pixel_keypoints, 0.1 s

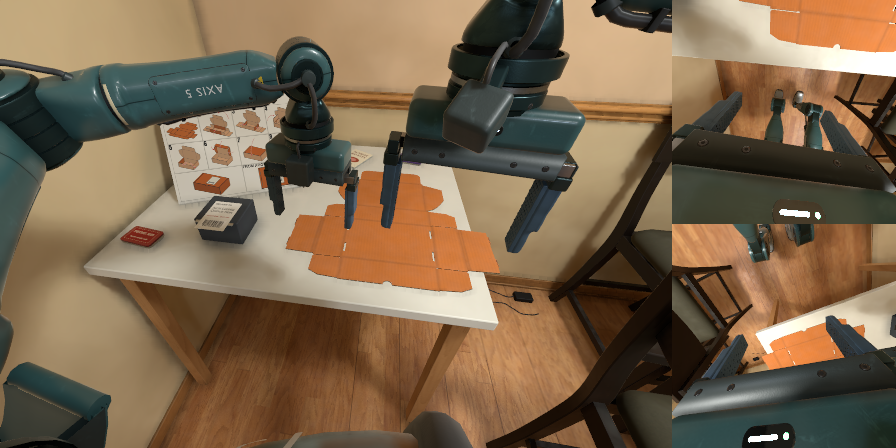R 112 1 285, 0 77 64, -95 -19 23, 110. L -37 -18 467, 0 77 64, 96 19 -23, 110. Base. Head 17 40. Camera 538, 0 -77 -64

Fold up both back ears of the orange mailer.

R652312504682519503546482503 L472377502515493502440471502 B510510501
